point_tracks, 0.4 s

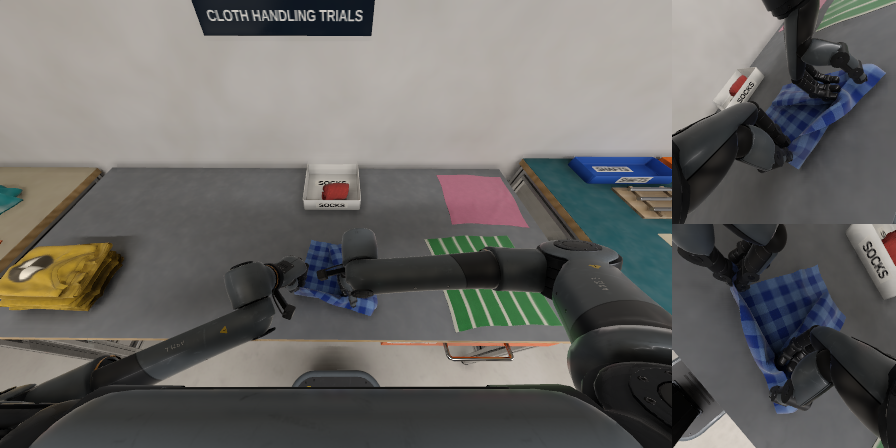R 39 203 628, 16 93 34, -24 -29 93, 34, tips 17 22 124, 26 72 125, 6 72 125, -15 72 121. L -106 171 627, -3 63 77, -50 66 -56, 0, tips 16 -42 123, 24 -51 125, 6 -46 124, -13 -47 121. Base. Head 0 52. Camera 1462, 0 -62 -79
0: (342.5, 257.9, 0.588)
1: (351.9, 301.3, 0.603)
2: (346.3, 289.9, 0.653)
3: (0.017, 0.022, 0.124)
4: (0.026, 0.072, 0.125)
5: (0.006, 0.072, 0.125)
6: (-0.015, 0.072, 0.121)
10: (291.9, 263.1, 0.534)
11: (294.9, 287.2, 0.621)
12: (299.2, 281.3, 0.632)
13: (0.016, -0.042, 0.123)
14: (0.024, -0.051, 0.125)
15: (0.006, -0.046, 0.124)
16: (-0.013, -0.047, 0.121)
base: (0.000, 0.000, 0.000)
head: (-0.002, 0.908)

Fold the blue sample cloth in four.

0: (342.3, 255.0, 0.583)
1: (351.5, 298.6, 0.600)
2: (345.7, 287.1, 0.649)
5: (0.006, 0.073, 0.125)
6: (-0.014, 0.072, 0.121)
10: (291.9, 263.1, 0.534)
11: (295.0, 287.1, 0.621)
12: (299.2, 281.3, 0.632)
13: (0.022, -0.076, 0.104)
14: (0.022, -0.026, 0.113)
15: (0.006, -0.037, 0.118)
head: (0.000, 0.908)
